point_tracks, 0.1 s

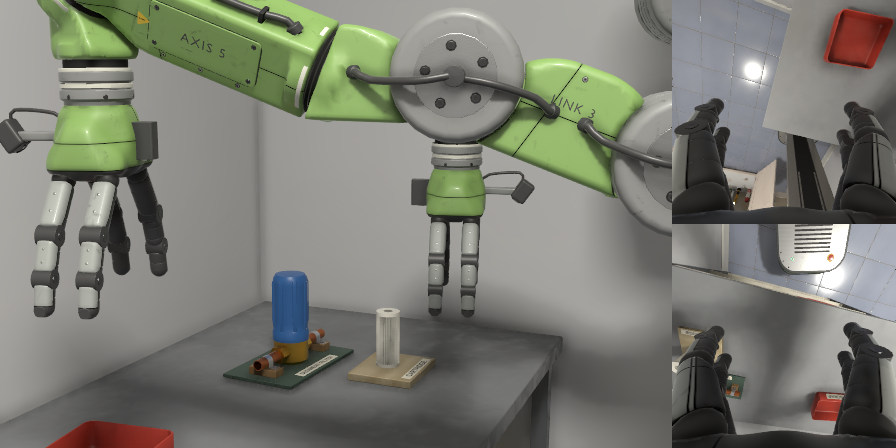R 144 80 1096, 1 99 17, -17 17 -97, 126, tips 18 -74 147, 18 74 147, -18 74 147, -18 -74 147. L -196 47 771, 1 99 17, 17 -17 97, 126, tips 18 74 147, 18 -74 147, -18 -74 147, -18 74 147. Base. Camera 1318, 0 -99 -17
0: (455.2, 190.5, 1.076)
1: (456.2, 275.3, 1.167)
2: (450.5, 303.9, 1.025)
3: (0.018, -0.074, 0.147)
4: (0.018, 0.074, 0.147)
5: (-0.018, 0.074, 0.147)
6: (-0.018, -0.074, 0.147)
10: (98.4, 137.6, 0.750)
11: (138.5, 260.9, 0.841)
12: (65.9, 299.9, 0.700)
13: (0.018, 0.074, 0.147)
14: (0.018, -0.074, 0.147)
15: (-0.018, -0.074, 0.147)
16: (-0.018, 0.074, 0.147)
base: (0.000, 0.000, 0.000)

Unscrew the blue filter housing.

0: (457.4, 190.0, 1.075)
1: (458.2, 274.9, 1.166)
2: (452.7, 303.4, 1.025)
10: (101.8, 135.7, 0.750)
11: (141.2, 259.2, 0.841)
12: (69.1, 297.9, 0.699)
